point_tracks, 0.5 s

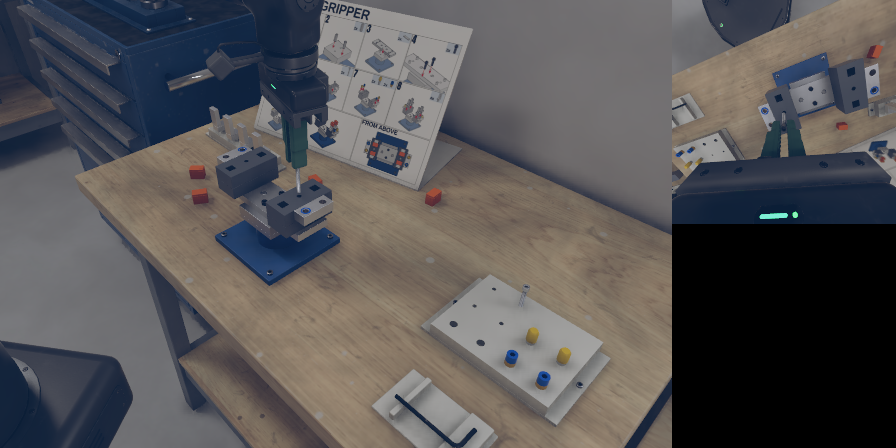R -55 -94 735, 1 78 62, -46 -55 69, 9. Base. Camera 1386, -1 -78 -63
0: (289.9, 71.3, 0.660)
1: (299.5, 159.6, 0.725)
2: (290.9, 149.9, 0.745)
base: (0.000, 0.000, 0.000)

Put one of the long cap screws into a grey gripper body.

0: (290.5, 80.1, 0.668)
1: (298.5, 165.1, 0.736)
2: (292.7, 158.3, 0.750)
